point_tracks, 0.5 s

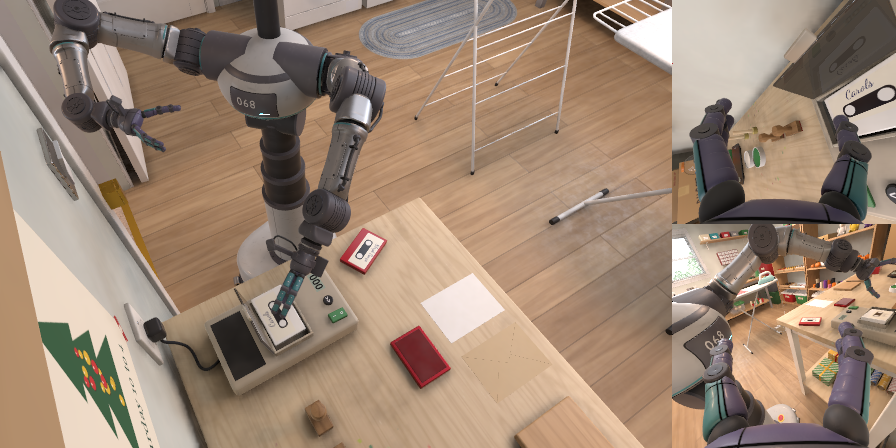R -335 -194 896, 99 16 -2, -16 87 -46, 83, tips 0 -50 96, 8 49 97, -8 49 97. L -88 134 748, -42 91 1, -1 -1 100, 83, tips 0 48 96, 8 -47 97, -8 -47 97. Camera 1707, 1 -58 -81
0: (108.3, 116.3, 0.898)
1: (175.2, 106.3, 0.919)
2: (158.1, 146.4, 0.872)
3: (0.000, -0.050, 0.096)
4: (0.008, 0.049, 0.097)
5: (-0.008, 0.049, 0.097)
10: (312.6, 238.3, 0.748)
11: (285.1, 298.0, 0.800)
12: (278.6, 309.9, 0.697)
13: (0.000, 0.048, 0.096)
14: (0.008, -0.047, 0.097)
15: (-0.008, -0.047, 0.097)

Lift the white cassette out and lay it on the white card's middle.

0: (108.4, 116.2, 0.899)
1: (175.3, 106.3, 0.919)
2: (158.2, 146.3, 0.872)
10: (315.8, 257.6, 0.769)
11: (294.4, 323.1, 0.803)
12: (275.7, 322.4, 0.705)
14: (0.008, -0.046, 0.097)
